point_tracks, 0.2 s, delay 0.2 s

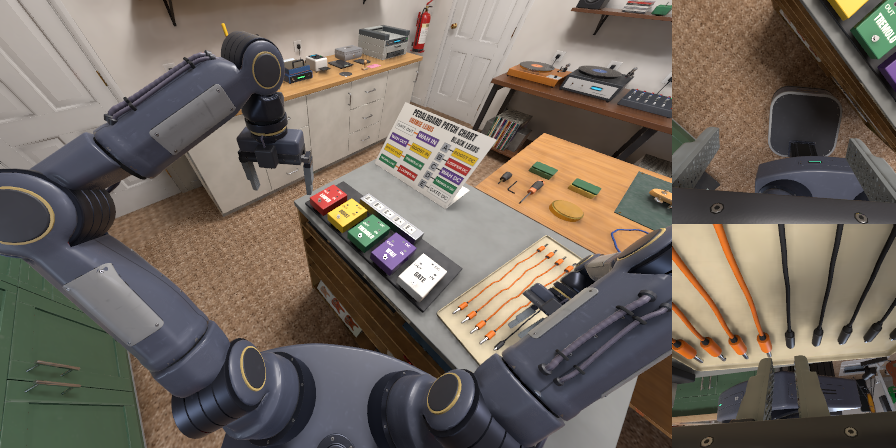R 478 275 587, -61 73 31, 50 66 -56, 18. L -118 -84 490, 0 64 76, 99 9 -8, 110. Base. Camera 687, 0 -64 -77
0: (559.7, 299.6, 0.550)
1: (510.5, 321.4, 0.598)
2: (524.2, 334.6, 0.577)
10: (268.9, 132.6, 0.399)
11: (310.4, 187.2, 0.485)
12: (252.6, 182.4, 0.496)
base: (0.000, 0.000, 0.000)

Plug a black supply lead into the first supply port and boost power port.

0: (554.6, 305.7, 0.549)
1: (505.8, 327.1, 0.597)
2: (519.4, 340.5, 0.576)
10: (268.7, 132.6, 0.399)
11: (310.4, 187.2, 0.485)
12: (252.6, 182.5, 0.496)
